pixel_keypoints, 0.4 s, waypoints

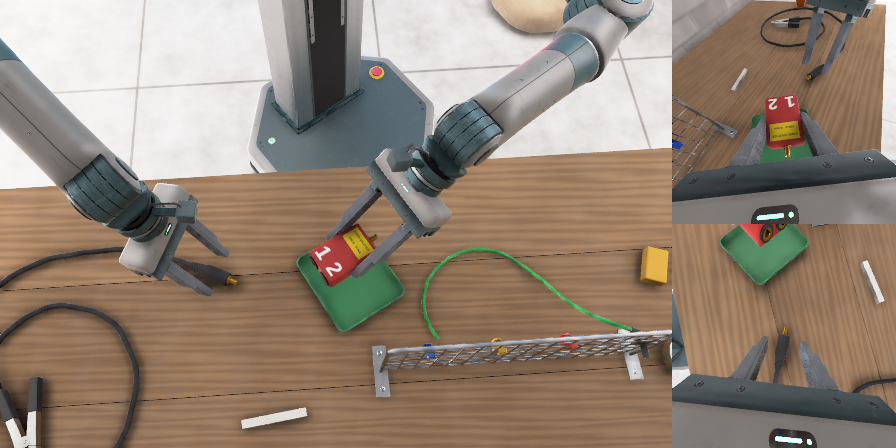R -202 75 923, 34 46 82, -31 88 -37, 58. L 19 44 883, -60 63 49, -54 -78 33, 60. Camera 922, -1 -39 -92

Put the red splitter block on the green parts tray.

R304477404365499417342573412 L562471508500518505525572509
